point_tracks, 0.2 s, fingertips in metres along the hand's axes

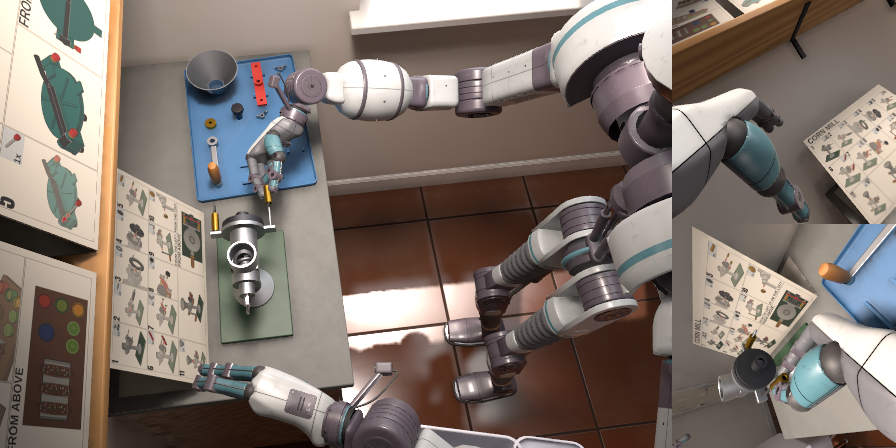R -150 -78 1373, 9 88 -46, -74 37 57, 2, tips 22 41 153, 24 72 155, 9 56 78. L -146 265 994, -62 19 76, 74 47 49, 119, tips 21 14 152, 30 -130 154, 6 -130 154. Base. Camera 2225, 0 -44 -90
0: (264.6, 142.2, 1.429)
1: (270.0, 185.4, 1.367)
2: (263.1, 189.5, 1.380)
3 thumb: (0.022, 0.041, 0.153)
4 index: (0.024, 0.072, 0.155)
5 middle: (0.009, 0.056, 0.078)
10: (285.2, 391.4, 0.902)
11: (276.9, 404.5, 1.028)
12: (205.8, 374.9, 0.960)
13 thumb: (0.021, 0.014, 0.152)
14 index: (0.030, -0.130, 0.154)
15 middle: (0.006, -0.130, 0.154)
base: (0.000, 0.000, 0.000)

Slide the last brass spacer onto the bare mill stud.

0: (265.1, 149.1, 1.421)
1: (270.2, 193.0, 1.360)
2: (264.0, 196.7, 1.371)
3 thumb: (0.024, 0.048, 0.151)
4 index: (0.025, 0.064, 0.152)
10: (285.3, 391.5, 0.902)
11: (277.0, 404.5, 1.028)
12: (205.8, 375.0, 0.960)
13 thumb: (0.021, 0.013, 0.152)
